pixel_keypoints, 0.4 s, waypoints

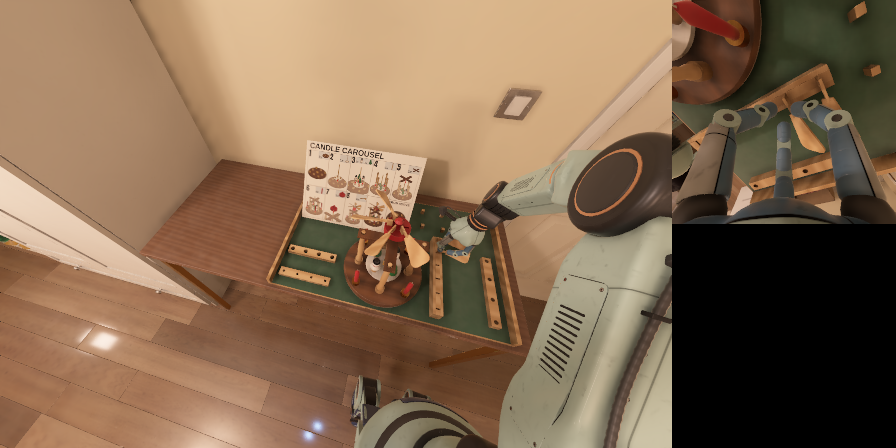R 368 80 751, -17 54 82, 95 -13 29, 19, tips 0 -17 147, 15 9 147, -15 9 146. Base. Camera 744, 0 -59 -81

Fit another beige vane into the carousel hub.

R628512530601539529609538524t500503500i497498500m502499500 B500500500
